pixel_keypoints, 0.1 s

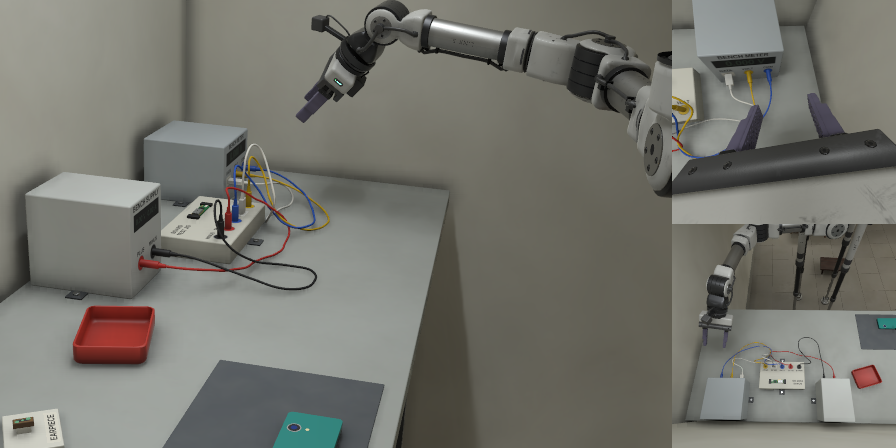R -51 -216 1594, -62 55 56, 20 -59 78, 60. Camera 524, 6 -94 -34

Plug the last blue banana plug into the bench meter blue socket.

R516252498471333498479302498
